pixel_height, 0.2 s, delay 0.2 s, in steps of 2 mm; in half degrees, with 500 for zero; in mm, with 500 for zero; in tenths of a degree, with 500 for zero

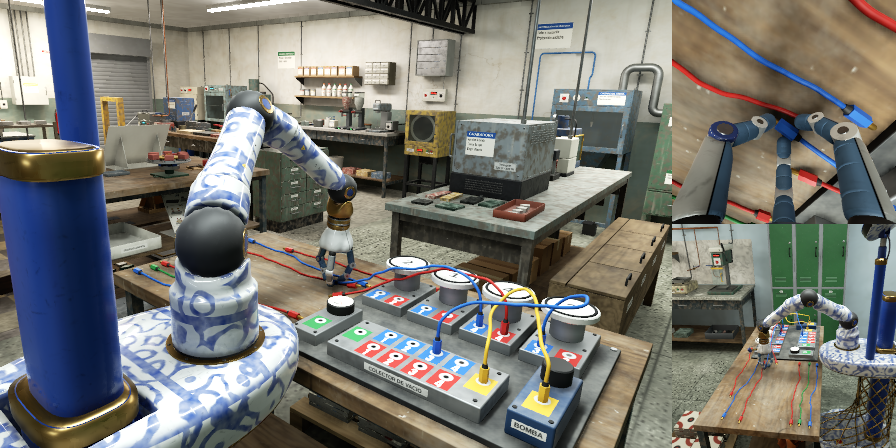R 3 482 1209, -8 99 8, 74 11 -67, 25, tips 0 -20 147, 18 13 146, -18 10 146. Base. Camera 1363, 1 26 96, 100 -3 0

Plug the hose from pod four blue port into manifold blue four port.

R330278439500500501491t500508500i502498500m505497500 B500500500
